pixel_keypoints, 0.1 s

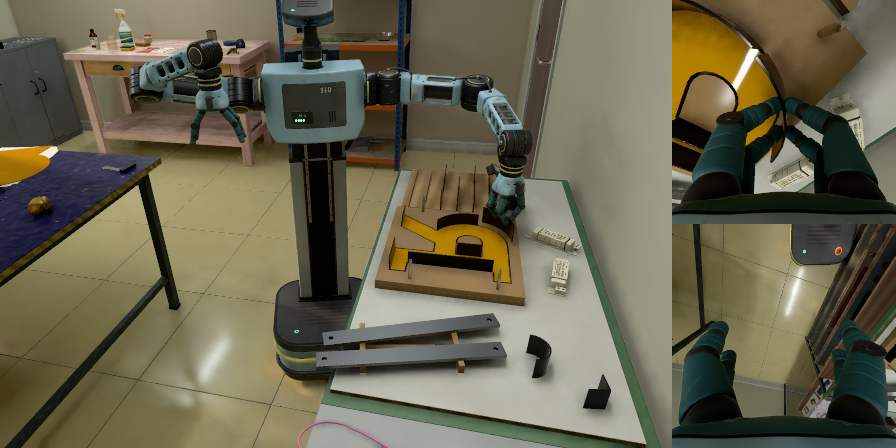R -323 -239 1364, 3 86 50, 100 -6 3, 112, tips 19 -66 131, 19 66 131, -19 66 131, -19 -66 131. L 471 -20 1396, 3 86 51, 92 -22 32, 0, tips 18 7 130, 19 -7 130, -19 -6 131, -19 8 131. Base. Camera 794, -3 -86 -50

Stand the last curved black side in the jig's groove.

R375304500358371500406367500r500500500 L672431502668488502663490502t500489494i500518490m500519490r500481490 B500500500
